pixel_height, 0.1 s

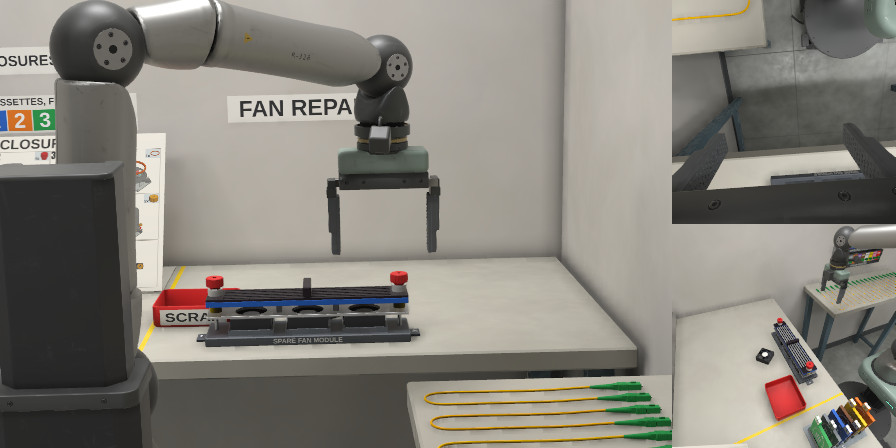R 54 307 1391, 0 100 0, -100 0 -2, 110. Camera 501, 0 20 98, 100 2 0

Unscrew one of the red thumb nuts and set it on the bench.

R383242194500500500460
